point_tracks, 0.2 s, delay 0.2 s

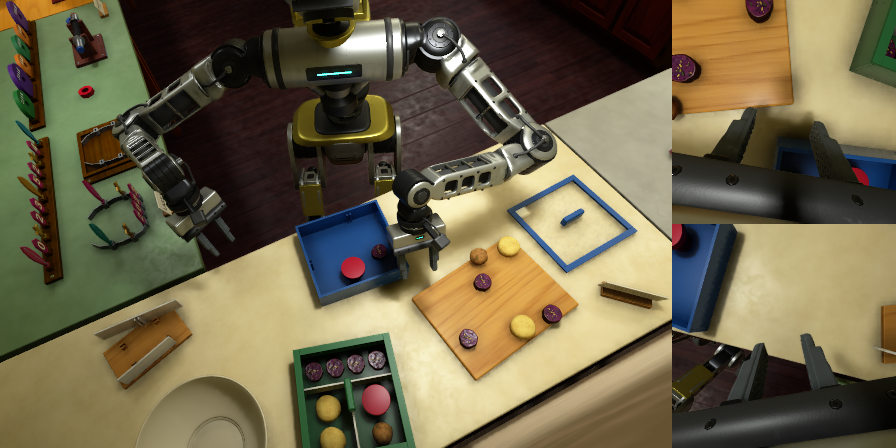R -256 43 929, 35 67 65, -63 69 -37, 36. L 180 97 908, 17 78 60, -96 26 -7, 58. Base. Camera 940, -9 -53 -84
0: (189.2, 204.8, 0.850)
1: (229.4, 233.7, 0.939)
2: (211.1, 251.3, 0.919)
10: (414.3, 224.4, 0.836)
11: (400.4, 272.2, 0.905)
12: (434.4, 262.7, 0.910)
base: (0.000, 0.000, 0.000)

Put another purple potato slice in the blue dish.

0: (189.2, 204.9, 0.850)
1: (229.3, 233.7, 0.939)
2: (211.0, 251.4, 0.919)
10: (459.9, 236.6, 0.813)
11: (450.6, 287.2, 0.877)
12: (479.7, 268.8, 0.892)
